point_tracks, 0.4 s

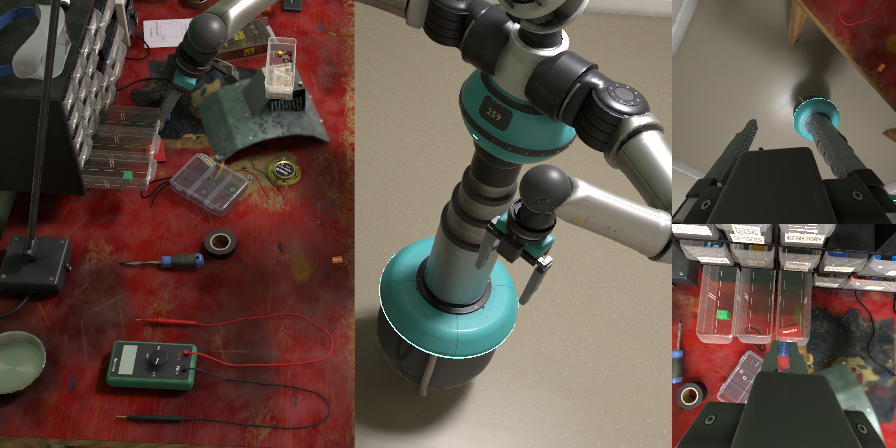R -346 -227 1561, -50 52 70, 5 -79 62, 14. L 272 90 1260, -8 61 79, -69 -60 39, 80. Camera 1274, 8 -61 -79
0: (184.8, 71.1, 1.477)
1: (161.7, 116.0, 1.551)
2: (164.8, 104.3, 1.571)
10: (522.5, 234.3, 1.165)
11: (478.7, 259.0, 1.279)
12: (526.6, 297.9, 1.240)

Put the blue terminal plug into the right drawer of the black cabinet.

0: (160.7, 65.8, 1.485)
1: (139.1, 108.3, 1.562)
2: (140.8, 101.3, 1.574)
10: (522.4, 234.4, 1.165)
11: (478.6, 259.1, 1.279)
12: (526.5, 298.0, 1.240)
